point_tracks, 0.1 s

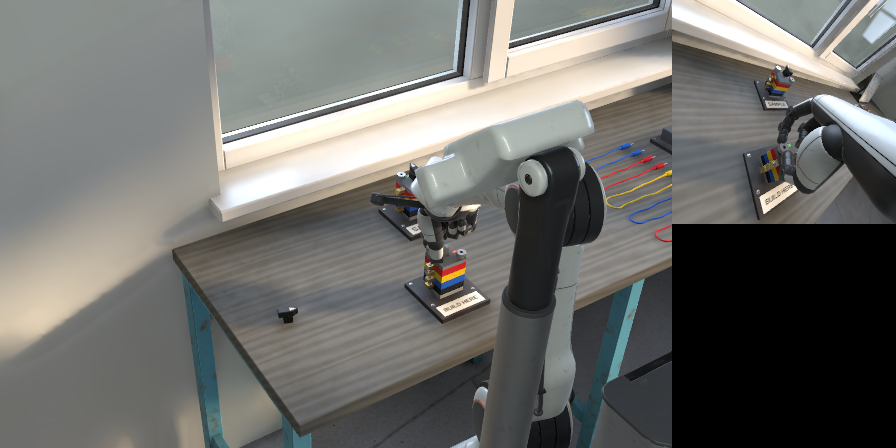R 193 55 1684, 2 78 62, 23 -61 76, 0, tips 14 52 154, 35 79 156, 9 64 98, -14 59 88, -30 58 79. Base. Camera 1128, 0 -81 -59
0: (435.6, 202.4, 1.609)
1: (431.7, 254.0, 1.676)
2: (433.2, 247.6, 1.691)
3: (0.014, 0.052, 0.154)
4: (0.035, 0.079, 0.156)
5: (0.009, 0.064, 0.098)
6: (-0.014, 0.059, 0.088)
7: (-0.030, 0.058, 0.079)
base: (0.000, 0.000, 0.000)

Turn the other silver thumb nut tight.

0: (435.6, 202.6, 1.609)
1: (431.8, 254.3, 1.676)
2: (433.3, 247.8, 1.691)
3: (0.025, 0.059, 0.150)
4: (0.030, 0.072, 0.151)
5: (0.009, 0.064, 0.099)
